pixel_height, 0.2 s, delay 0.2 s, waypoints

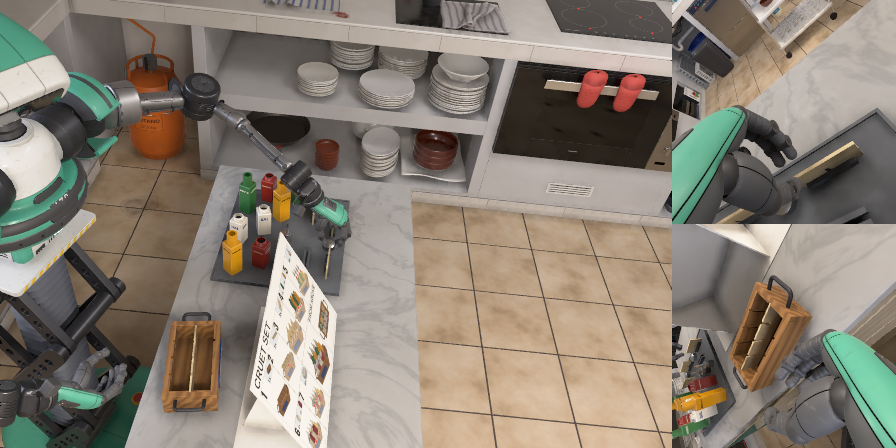R -362 1093 782, 30 7 95, 63 74 -26, 30, tips 15 24 125, 21 70 125, 4 69 125, -12 70 122, -28 72 109. L 86 1153 1248, 0 100 1, -100 0 8, 18, tips 15 -30 124, 24 -63 125, 6 -63 125, -10 -41 66, -21 -39 60. Base. Camera 1232, 6 66 75, 100 -9 0

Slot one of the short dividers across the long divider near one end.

R111361139499499501501t500500500m500500500r500500500l500499500 L330245065500499500501t500500500m500500500r500500499l500500500 B500500500
